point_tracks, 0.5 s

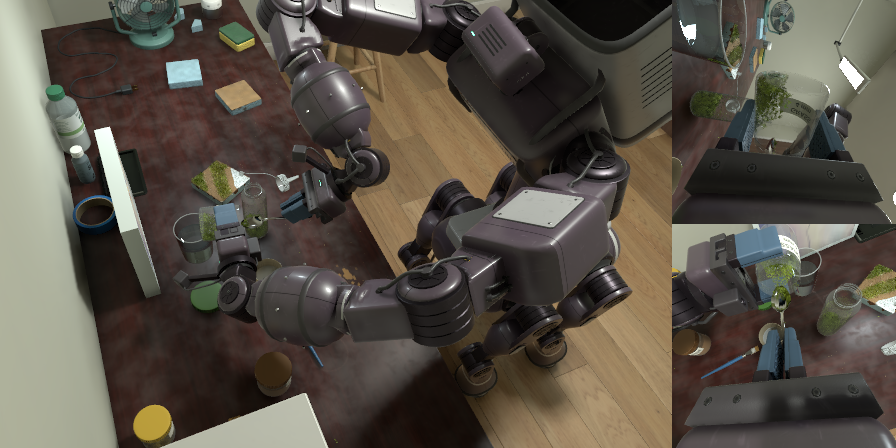R -85 -23 1104, -82 46 34, -18 -77 61, 7. L -207 -1 1097, -27 -76 59, 2 -62 -78, 63. Camera 1015, 5 -62 -78
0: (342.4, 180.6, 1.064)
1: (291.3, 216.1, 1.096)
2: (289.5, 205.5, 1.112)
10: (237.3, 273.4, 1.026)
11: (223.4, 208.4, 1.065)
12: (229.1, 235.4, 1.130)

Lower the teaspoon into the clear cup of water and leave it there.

0: (351.5, 162.5, 1.066)
1: (299.6, 188.5, 1.117)
2: (300.8, 180.9, 1.130)
10: (237.2, 273.5, 1.026)
11: (223.6, 209.5, 1.067)
12: (228.8, 234.6, 1.127)
